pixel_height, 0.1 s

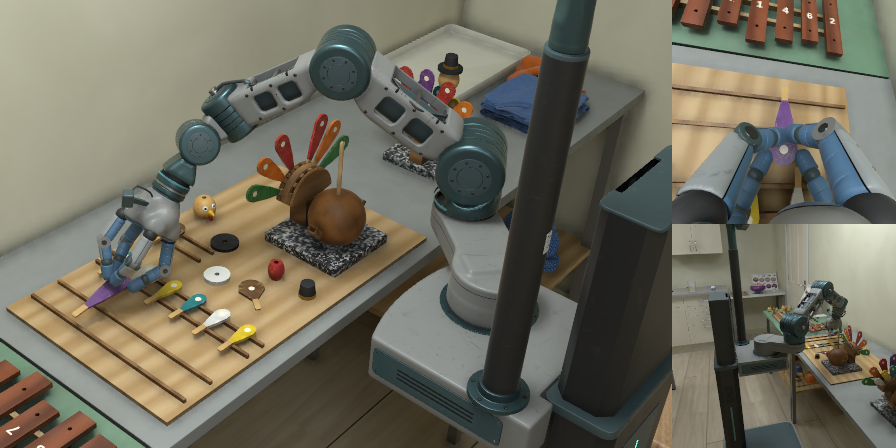R -307 1033 1350, -48 78 -41, -29 30 91, 21, tips 0 -7 157, 13 0 157, 0 32 157, -33 0 157. Base. Camera 1114, 3 56 83, 100 -6 0

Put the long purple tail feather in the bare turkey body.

R135249108522489509485t500503499i496500498m500497499r503500499 B500500500
